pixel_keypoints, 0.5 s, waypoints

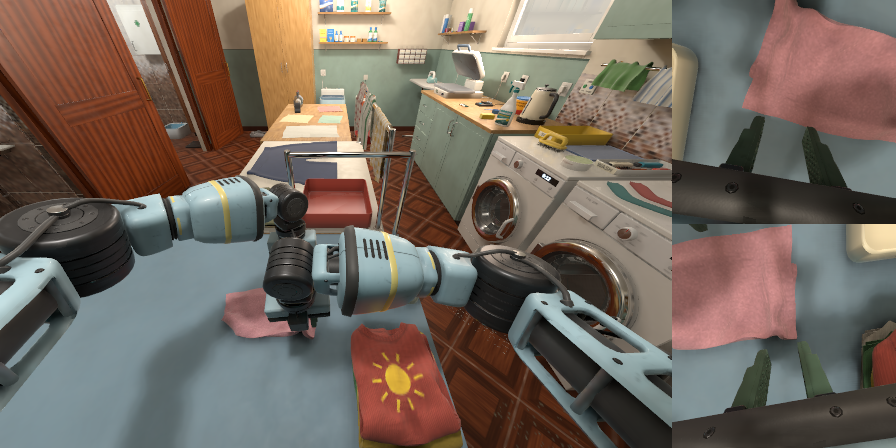R -69 210 481, -1 69 72, 99 -7 8, 30. L -102 130 595, 2 85 52, -100 6 -6, 42. Base. Head 0 39. Camera 1350, 0 -78 -63

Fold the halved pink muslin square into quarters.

R470583532463638498482619535 L403503482407565476427552508 B500500500 E500500
